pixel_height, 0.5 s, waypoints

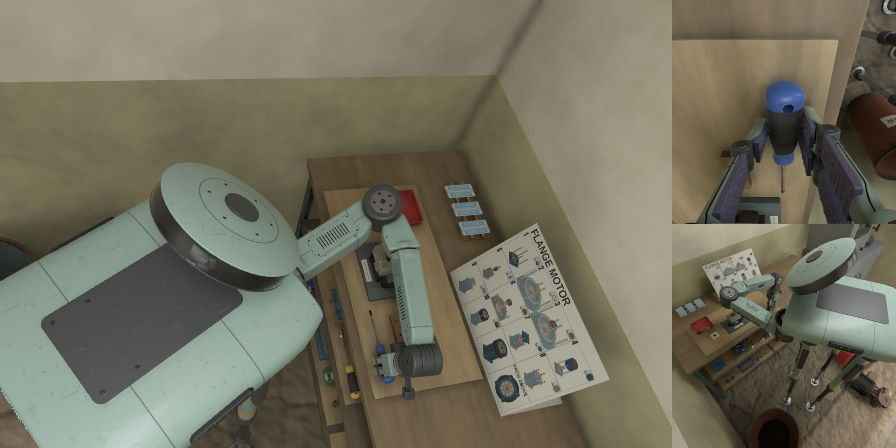R 381 1305 414, -5 97 25, -98 0 -21, 32. Base. Camera 1341, 16 83 53, 98 -19 0

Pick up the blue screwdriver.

R388356067483500496494 B500500500
